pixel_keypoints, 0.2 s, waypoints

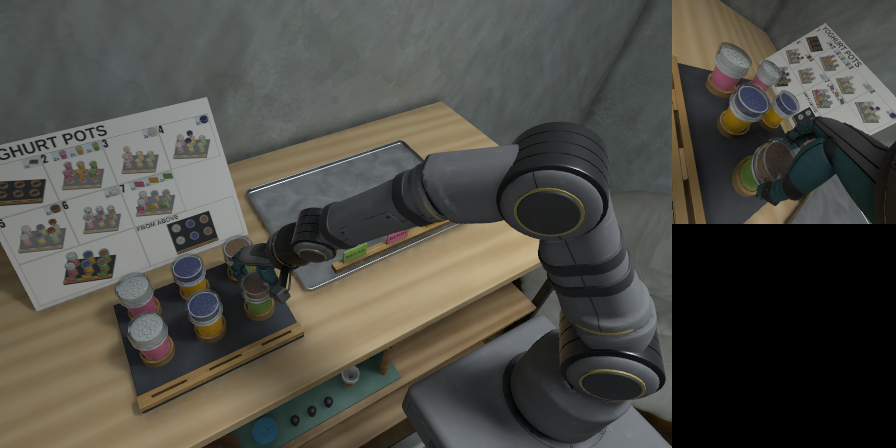R -140 106 771, -9 68 73, -86 -42 29, 57, tips 13 4 104, 18 75 106, 3 74 105. Base. Camera 738, 5 -68 -73

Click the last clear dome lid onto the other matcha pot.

R416513486441600485399563491t500491500i500509500m500510500 B500500500
